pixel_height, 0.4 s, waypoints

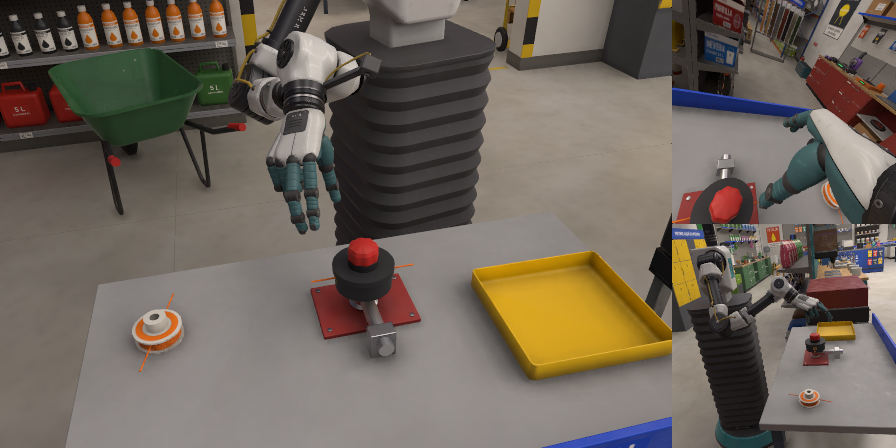R -34 415 650, 19 94 -28, -29 -22 -93, 96, tips 15 -12 123, 23 106 124, 6 106 125, -10 40 66, -21 39 60. Base. Camera 638, -2 56 83, 100 3 0

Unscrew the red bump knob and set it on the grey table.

R348216192524494520500t500500500i500500500m500500500r500500500l500500500 B500500500
